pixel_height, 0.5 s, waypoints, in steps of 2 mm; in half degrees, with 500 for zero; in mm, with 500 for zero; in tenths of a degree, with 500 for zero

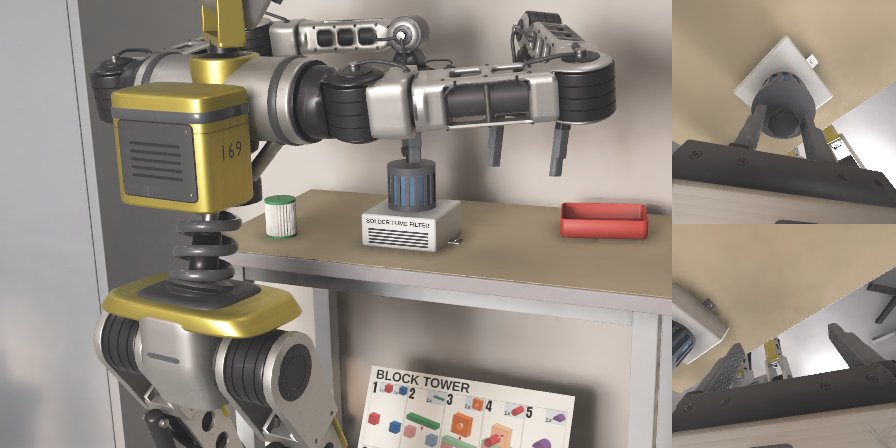R 287 354 1587, -13 99 -12, 68 0 -73, 110. L 118 364 1760, 0 100 0, 15 0 -99, 46. Base. Camera 1373, -1 27 96, 100 4 0

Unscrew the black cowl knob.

R523163509500500500500 L410152504500501500474 B500500500
